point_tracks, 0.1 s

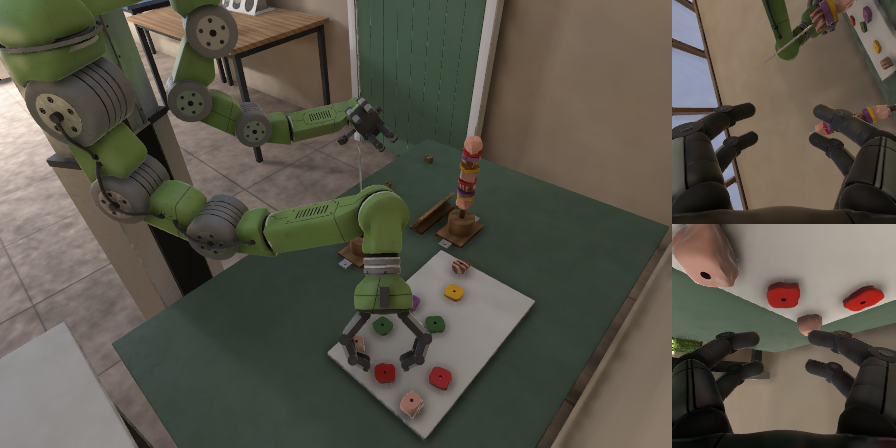R 79 232 651, 3 100 -8, 100 -3 -8, 47, tips 18 -32 131, 18 32 130, -18 31 130, -18 -31 131. L 93 -224 959, 14 39 -91, 66 65 38, 60, tips 18 38 139, 18 -38 138, -18 -38 138, -18 38 139. Base. Camera 670, -7 -76 -65
0: (381.9, 292.0, 0.661)
1: (363.4, 367.9, 0.654)
2: (405.8, 367.7, 0.648)
3: (0.018, -0.032, 0.131)
4: (0.018, 0.032, 0.130)
5: (-0.018, 0.031, 0.130)
6: (-0.018, -0.031, 0.131)
10: (364.3, 119.7, 1.069)
11: (385.1, 140.2, 0.975)
12: (363.7, 115.1, 0.944)
13: (0.018, 0.038, 0.139)
14: (0.018, -0.038, 0.138)
15: (-0.018, -0.038, 0.138)
16: (-0.018, 0.038, 0.139)
base: (0.000, 0.000, 0.000)

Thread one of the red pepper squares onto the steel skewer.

0: (382.4, 297.8, 0.670)
1: (364.2, 372.7, 0.663)
2: (406.0, 372.5, 0.658)
4: (0.018, 0.032, 0.131)
10: (364.3, 119.7, 1.069)
11: (385.0, 140.2, 0.975)
12: (363.8, 115.2, 0.944)
15: (-0.018, -0.038, 0.139)
